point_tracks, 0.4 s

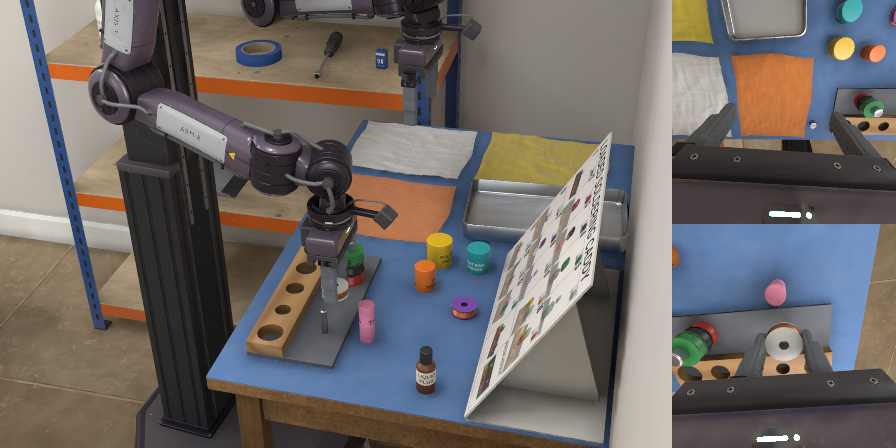R -1 96 1476, 5 84 54, -29 53 -80, 40. L 149 -211 1680, 4 84 54, -37 51 -78, 110. Base. Camera 1755, -4 -84 -54
0: (330.7, 219.9, 1.411)
1: (339.9, 274.3, 1.500)
2: (328.7, 296.9, 1.452)
10: (420.4, 38.2, 1.615)
11: (408.6, 118.6, 1.629)
12: (430.5, 87.8, 1.730)
base: (0.000, 0.000, 0.000)

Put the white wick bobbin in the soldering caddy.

0: (318.6, 234.2, 1.427)
1: (328.0, 287.7, 1.514)
2: (317.0, 309.4, 1.468)
10: (420.5, 38.3, 1.615)
11: (408.7, 118.7, 1.629)
12: (430.6, 87.9, 1.730)
